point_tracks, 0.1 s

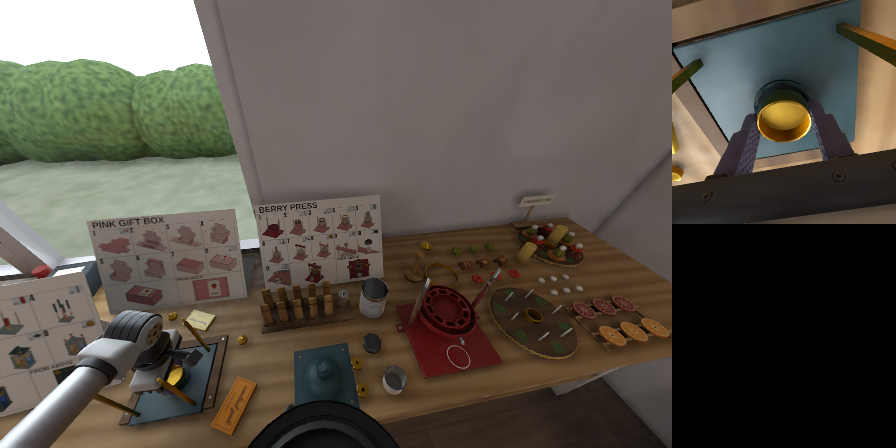R -399 371 546, -14 78 61, 16 62 -77, 49. Base. Head -7 39. Camera 673, 0 -78 -63
0: (154.0, 354.2, 0.473)
1: (176.6, 359.9, 0.572)
2: (165.3, 392.3, 0.519)
base: (0.000, 0.000, 0.000)
head: (-0.122, 0.679)

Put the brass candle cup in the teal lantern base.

0: (154.6, 354.2, 0.473)
1: (176.3, 362.0, 0.568)
2: (166.7, 389.7, 0.523)
head: (-0.124, 0.679)
